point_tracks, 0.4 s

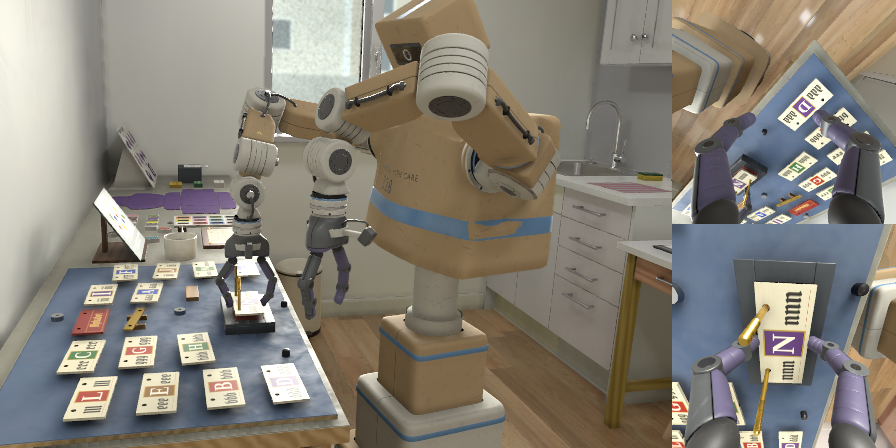R -189 162 1358, -3 97 23, 97 -2 23, 54, tips 0 -36 146, 0 34 146. L -18 128 1045, -3 97 22, -53 17 -83, 68, tips 0 43 146, 0 -42 147. Base. Camera 518, 3 -97 -22
0: (246.1, 244.6, 1.331)
1: (228.7, 300.0, 1.349)
2: (263.5, 298.3, 1.366)
3: (0.000, -0.036, 0.146)
4: (0.000, 0.034, 0.146)
10: (326.6, 230.0, 1.019)
11: (309.2, 308.8, 1.009)
12: (338.3, 294.1, 1.082)
13: (0.000, 0.043, 0.146)
14: (0.000, -0.042, 0.147)
base: (0.000, 0.000, 0.000)

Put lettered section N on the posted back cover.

0: (246.4, 246.3, 1.331)
1: (226.4, 301.8, 1.349)
2: (266.0, 299.9, 1.368)
3: (0.000, -0.042, 0.146)
4: (0.000, 0.040, 0.146)
10: (326.6, 229.9, 1.019)
11: (309.2, 308.8, 1.009)
12: (338.4, 294.1, 1.082)
